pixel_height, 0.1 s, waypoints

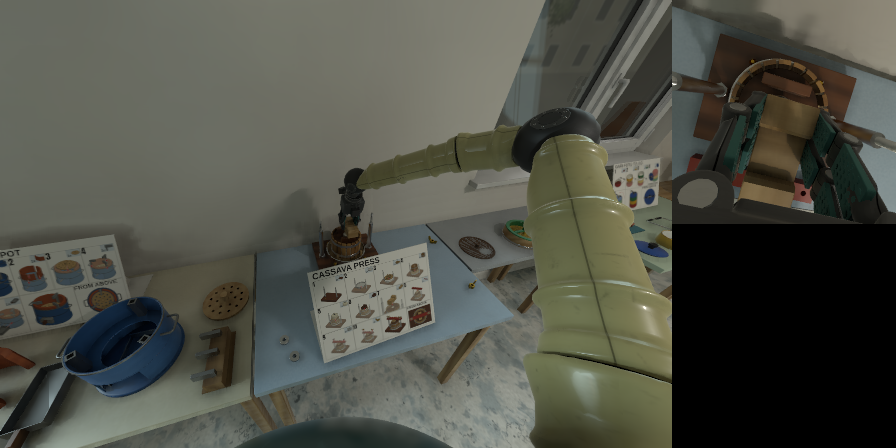R 53 560 765, -8 96 28, 96 0 27, 43. Base. Camera 779, 0 60 80, 100 0 0

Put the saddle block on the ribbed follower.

R344220204500500500490 B500500500
